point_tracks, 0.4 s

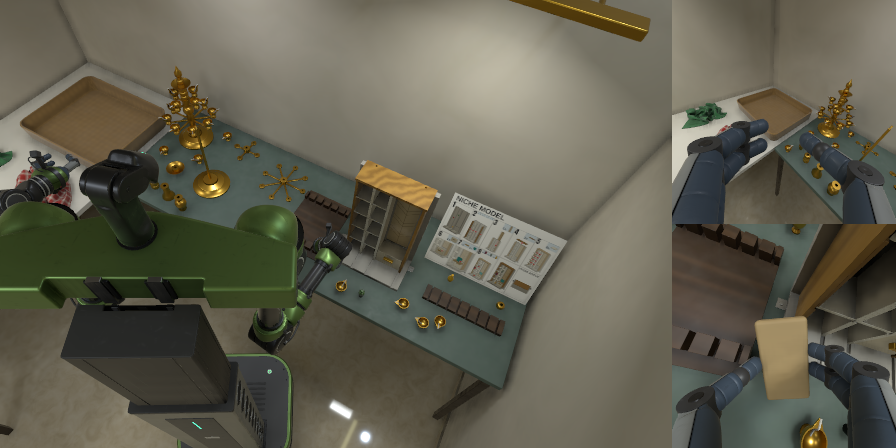R -6 93 1603, 25 11 96, 97 2 -26, 47, tips 0 -32 145, 12 32 147, -12 32 147. L -820 -191 1248, -30 -56 77, 95 -20 22, 34, tips 0 26 145, 12 -25 147, -12 -25 146. Base. Camera 2276, 6 -56 -83
0: (324.6, 245.6, 1.487)
1: (324.8, 247.2, 1.611)
2: (341.8, 247.9, 1.594)
3: (0.000, -0.032, 0.145)
4: (0.012, 0.032, 0.147)
5: (-0.012, 0.032, 0.147)
10: (48.8, 177.8, 1.155)
11: (67.9, 156.8, 1.254)
12: (48.0, 159.9, 1.242)
13: (0.000, 0.026, 0.145)
14: (0.012, -0.025, 0.147)
15: (-0.012, -0.025, 0.146)
base: (0.000, 0.000, 0.000)

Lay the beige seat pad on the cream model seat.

0: (337.7, 250.1, 1.475)
1: (341.3, 253.3, 1.595)
2: (352.3, 260.6, 1.574)
3: (0.000, -0.018, 0.142)
4: (0.012, 0.021, 0.145)
5: (-0.012, 0.022, 0.145)
10: (48.8, 177.8, 1.155)
11: (67.9, 156.9, 1.254)
12: (48.0, 160.0, 1.242)
